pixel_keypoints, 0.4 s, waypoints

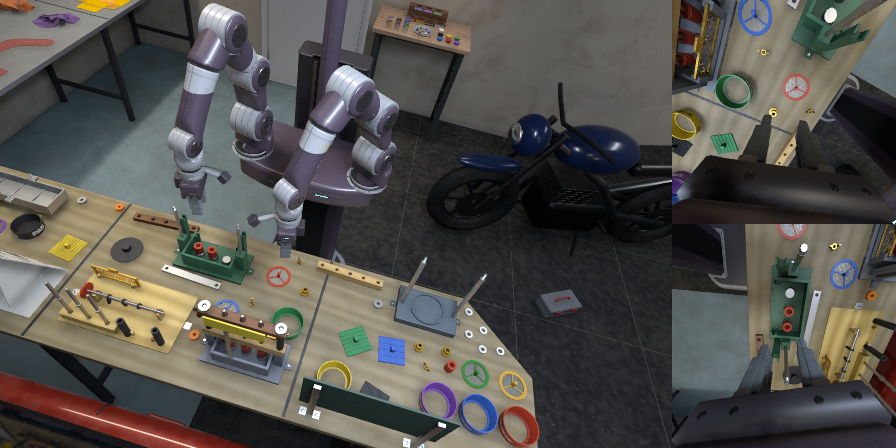R -389 -55 1114, -12 63 77, 2 77 -63, 36. L -142 66 1114, -13 62 77, -1 -78 63, 35. Base. Camera 1132, 13 -63 -77

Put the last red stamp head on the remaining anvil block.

R318389525329427523324447524 L496538510495563509489585509 B500500500
